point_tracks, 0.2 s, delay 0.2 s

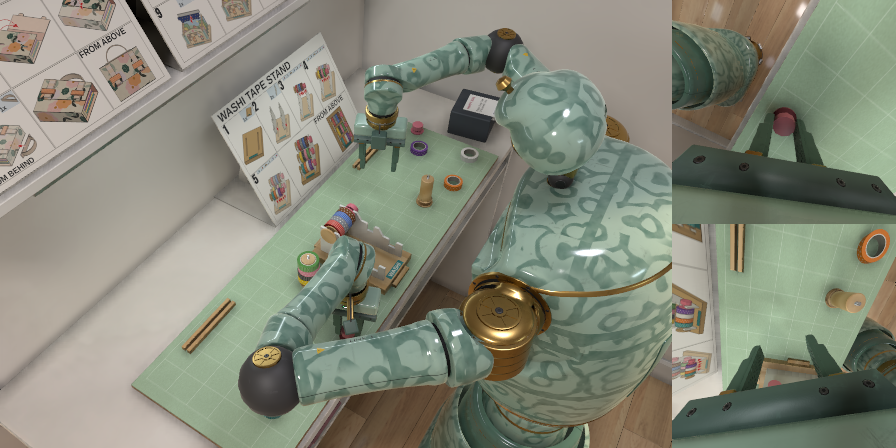R 96 -137 1370, 0 69 73, 99 11 -11, 60. L 25 207 1190, 0 69 73, -98 -16 15, 28. Base. Camera 1048, 0 -68 -73
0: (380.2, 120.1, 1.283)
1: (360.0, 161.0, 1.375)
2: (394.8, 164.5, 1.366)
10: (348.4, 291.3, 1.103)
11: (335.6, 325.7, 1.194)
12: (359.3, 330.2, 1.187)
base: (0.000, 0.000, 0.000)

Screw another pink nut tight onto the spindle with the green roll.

0: (380.1, 120.0, 1.283)
1: (359.9, 161.0, 1.375)
2: (394.7, 164.5, 1.366)
10: (343.2, 270.9, 1.091)
11: (337.5, 310.1, 1.177)
12: (347.6, 308.5, 1.180)
